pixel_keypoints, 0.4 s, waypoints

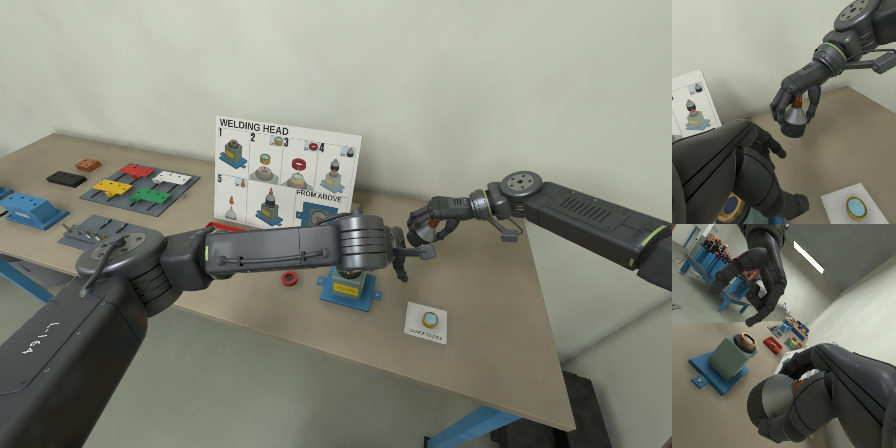R 197 21 628, -40 60 69, -90 -38 -18, 45, tips 13 9 105, 20 66 105, 6 66 106, -9 36 47, -18 35 42. L 129 76 531, 41 68 60, -15 70 -70, 32, tips 13 -9 105, 12 -69 106, 5 -37 62, -8 -34 55, -18 -33 50. Base. Head -6 45. Camera 604, 0 -70 -71

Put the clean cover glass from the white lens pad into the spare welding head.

R623460499594518497576506501t501523496i499489499m500489498r500500500l500500500 L592537535603619515606583517t500500500i500501500m500500500l501500499 B500500500
